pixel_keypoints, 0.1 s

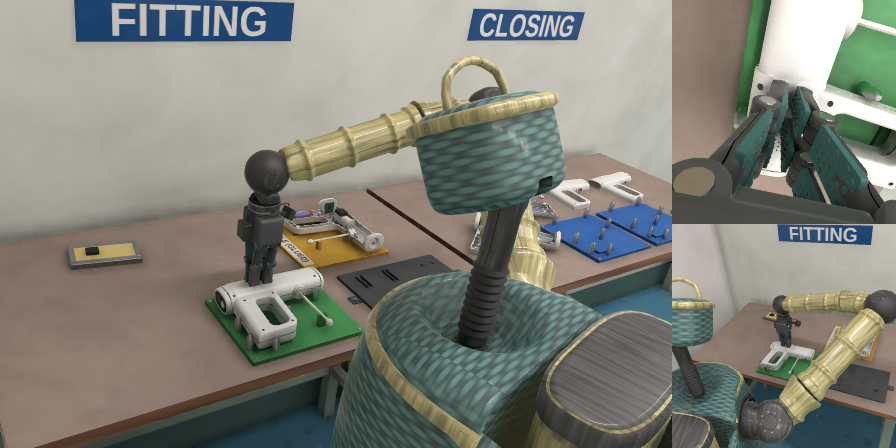R -160 106 1380, -12 89 44, 51 44 -74, 7. Camera 791, 12 -89 -44

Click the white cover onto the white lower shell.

R427504504419573505426586502
